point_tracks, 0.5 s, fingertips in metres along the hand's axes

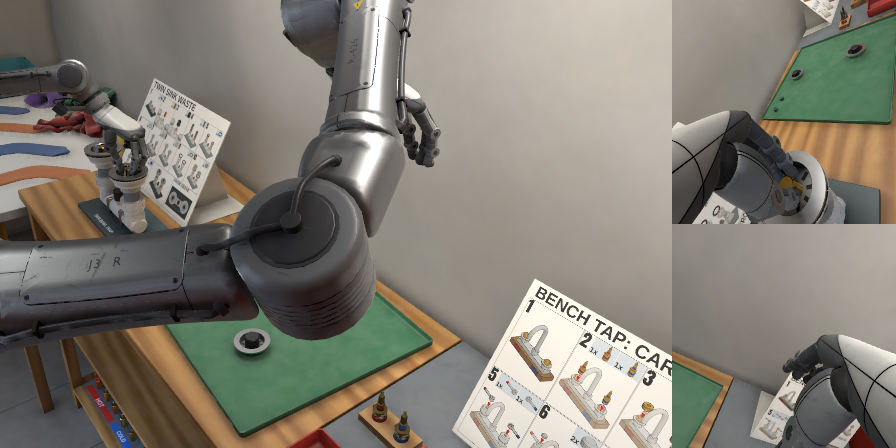R 62 -89 843, -5 86 51, 88 -20 42, 104, tips 9 -10 133, 25 112 135, 7 113 135, -11 113 131. L -495 -134 1445, -6 85 52, -99 -11 8, 10, tips 16 -36 135, 25 -61 136, 7 -63 136, -11 -44 63. Base. Camera 843, 5 -86 -51
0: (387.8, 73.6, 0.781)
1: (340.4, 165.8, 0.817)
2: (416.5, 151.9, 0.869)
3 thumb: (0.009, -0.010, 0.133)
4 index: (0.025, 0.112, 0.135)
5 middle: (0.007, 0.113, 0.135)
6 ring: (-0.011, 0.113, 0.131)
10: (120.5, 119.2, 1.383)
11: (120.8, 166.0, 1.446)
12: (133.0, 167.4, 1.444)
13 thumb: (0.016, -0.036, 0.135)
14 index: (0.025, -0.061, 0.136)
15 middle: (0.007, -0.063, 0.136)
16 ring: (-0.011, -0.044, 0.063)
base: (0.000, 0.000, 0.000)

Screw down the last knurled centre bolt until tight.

0: (387.8, 73.4, 0.783)
1: (340.5, 165.4, 0.818)
2: (416.4, 151.6, 0.870)
10: (121.2, 119.1, 1.385)
11: (127.0, 165.0, 1.454)
12: (128.1, 168.5, 1.439)
13 thumb: (0.017, -0.052, 0.130)
14 index: (0.024, -0.054, 0.133)
15 middle: (0.006, -0.054, 0.132)
16 ring: (-0.011, -0.045, 0.061)
